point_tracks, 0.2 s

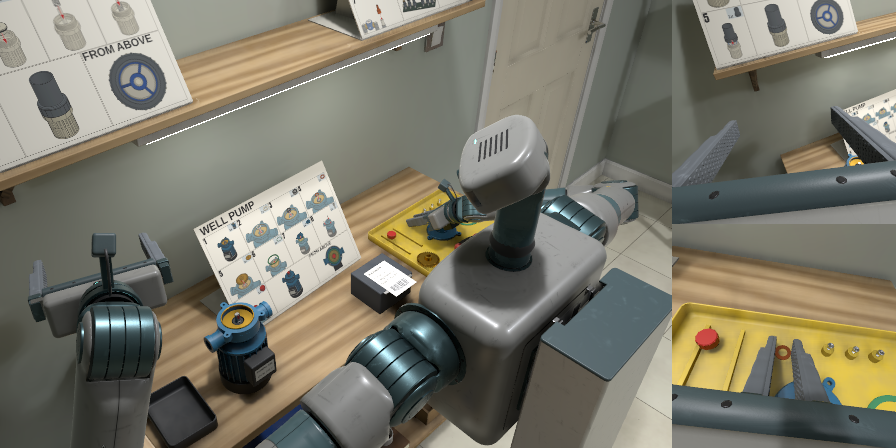R 237 -11 1845, -53 13 84, 74 -42 53, 22. L -333 45 840, -44 -29 85, 89 -26 37, 128. Base. Camera 1939, -1 -79 -61
0: (440.0, 213.6, 1.744)
1: (408.7, 222.3, 1.834)
2: (417.9, 216.6, 1.856)
10: (103.0, 289.1, 0.738)
11: (147.2, 241.3, 0.868)
12: (35.5, 271.4, 0.813)
base: (0.000, 0.000, 0.000)

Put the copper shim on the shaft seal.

0: (440.2, 211.7, 1.741)
1: (409.2, 220.4, 1.832)
2: (417.8, 215.1, 1.852)
10: (103.1, 288.9, 0.738)
11: (147.3, 241.1, 0.868)
12: (35.6, 271.2, 0.813)
